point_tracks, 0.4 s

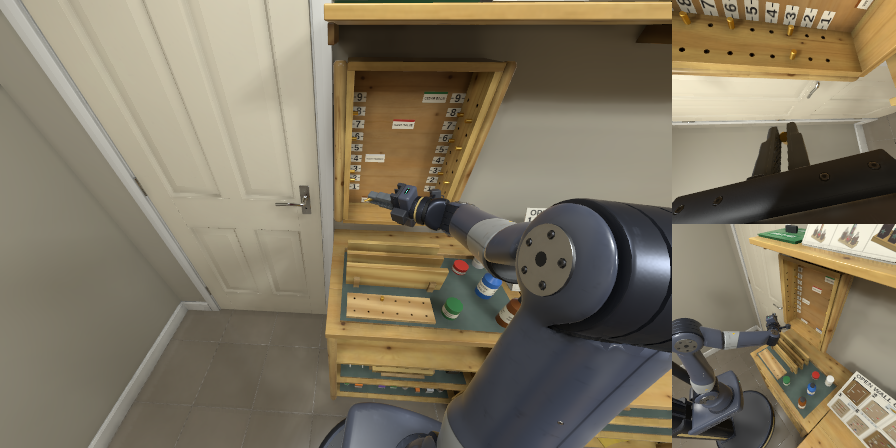R 107 -73 628, -74 -29 61, 35 60 71, 10. Base. Camera 1563, 0 -76 -65
0: (414.0, 207.4, 0.555)
1: (371.8, 193.1, 0.617)
2: (374.4, 200.6, 0.639)
base: (0.000, 0.000, 0.000)

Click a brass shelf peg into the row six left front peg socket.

0: (401.8, 173.9, 0.573)
1: (366.5, 156.1, 0.635)
2: (366.1, 162.8, 0.648)
